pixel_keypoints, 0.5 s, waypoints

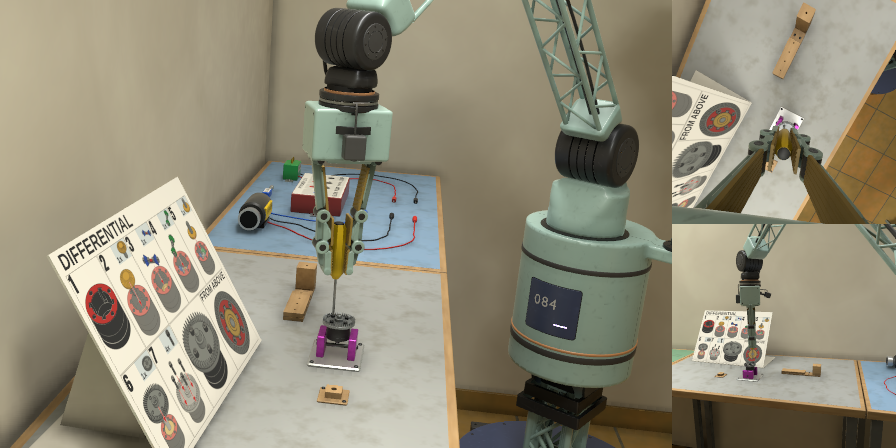R 2 53 1339, -7 96 28, 97 0 24, 21. Base. Camera 584, 7 -96 -28

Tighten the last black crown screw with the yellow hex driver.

R507437501495546507506550493 B500500500
